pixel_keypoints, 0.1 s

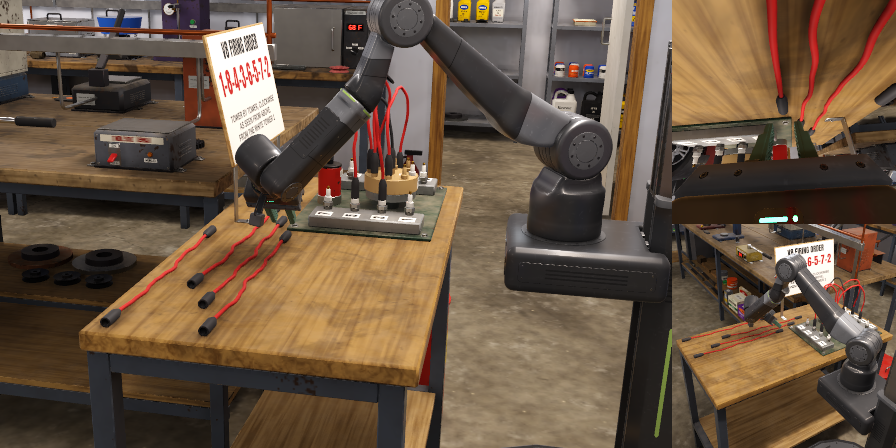R -111 -15 1768, 14 47 87, -98 -7 19, 28. Base. Camera 576, 2 -95 -30

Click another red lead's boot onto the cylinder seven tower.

R436455507459498506437495506 B500500500
